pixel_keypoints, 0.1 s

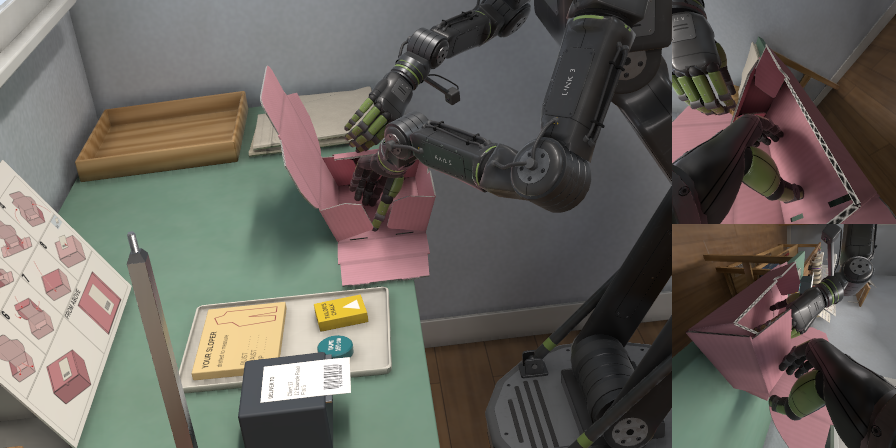R 46 -162 1870, -71 61 34, -3 46 -89, 40, tips 15 19 125, 21 73 125, 4 75 125, -12 77 121, -27 79 109. L 70 -22 1781, -30 86 42, 5 46 -89, 80, tips 14 0 125, 17 -96 125, 4 -95 125, -13 -96 121, -28 -96 107. Base. Camera 1598, -14 -88 -46

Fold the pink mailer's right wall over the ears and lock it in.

R569313500523365502523385499t500499500i502514500m500500500r500500500l500501500 L561400502542505502538472500t501500500i504503501m500500500r500499500l500500500 B500500500
